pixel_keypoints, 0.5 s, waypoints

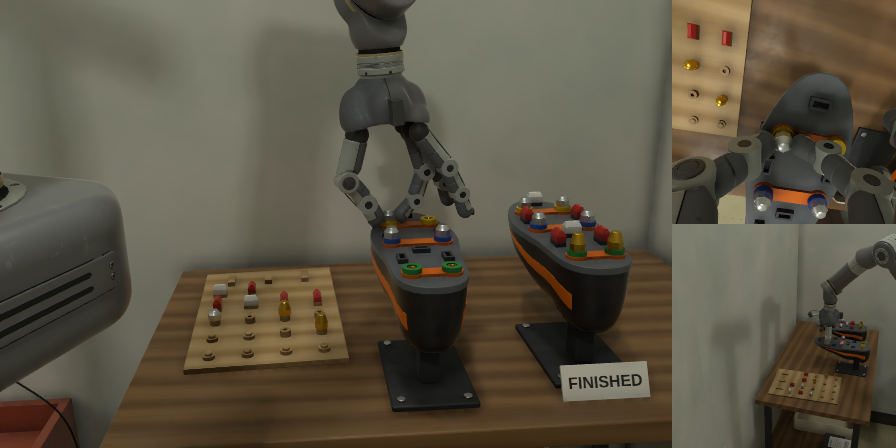R 71 -21 898, 8 95 31, 97 -15 19, 13, tips 0 -20 176, 30 96 176, 0 16 178, -30 96 176. Base. Camera 427, -3 -95 -30

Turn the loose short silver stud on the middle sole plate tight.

R546342502537477502566471504t500496500i500501500m500505500r500501500
